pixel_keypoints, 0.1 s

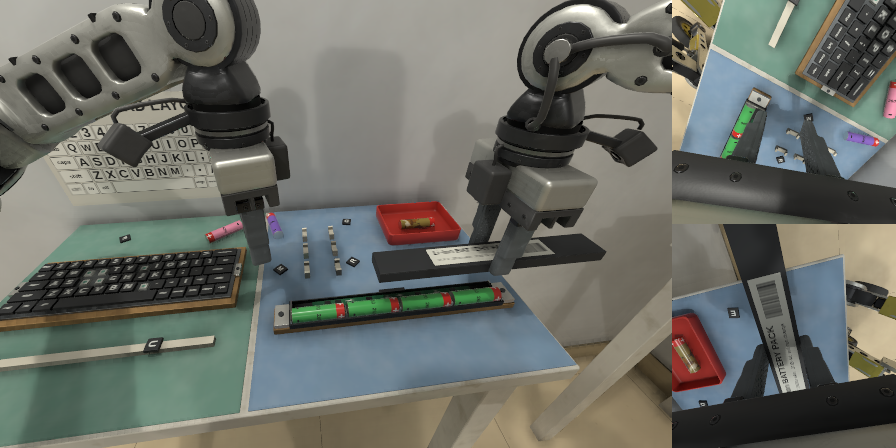R 185 33 341, 0 82 57, 13 57 -81, 36. L -93 19 331, 0 82 58, -39 -53 75, 40. Base. Head 23 35. Camera 314, 0 -82 -57

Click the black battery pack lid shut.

R633408487598531479615570502 L336360499367495497373535502 B500500500
